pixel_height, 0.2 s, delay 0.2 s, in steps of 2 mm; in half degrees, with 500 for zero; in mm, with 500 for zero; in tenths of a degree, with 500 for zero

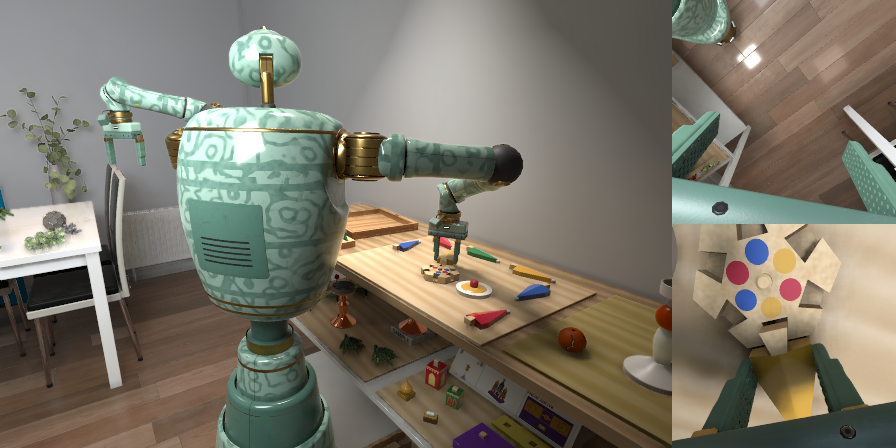R 343 465 1200, 0 100 1, -88 0 47, 49. L -670 173 1310, 0 100 0, -94 0 33, 110. Base. Camera 1372, 0 28 96, 100 0 0

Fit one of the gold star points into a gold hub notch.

R445260449500500500489 L126160600 B500500500
